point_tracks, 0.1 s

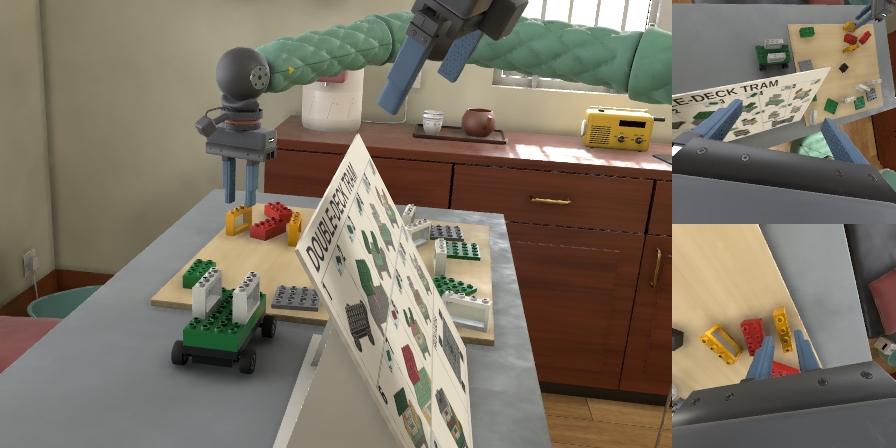R -164 -46 1352, -5 95 30, -92 -17 36, 29. L 83 -134 744, -37 70 62, 55 -37 75, 110. Base. Camera 440, 5 -95 -30
0: (240.5, 126.9, 1.316)
1: (252.0, 198.6, 1.343)
2: (226.7, 194.1, 1.361)
10: (484.6, -33.8, 0.671)
11: (453.0, 65.1, 0.793)
12: (388.6, 98.3, 0.696)
base: (0.000, 0.000, 0.000)

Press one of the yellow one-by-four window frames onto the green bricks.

0: (239.3, 136.7, 1.320)
1: (250.6, 207.9, 1.347)
2: (225.7, 203.3, 1.366)
10: (483.9, -33.3, 0.671)
11: (452.4, 65.5, 0.793)
12: (388.0, 98.7, 0.696)
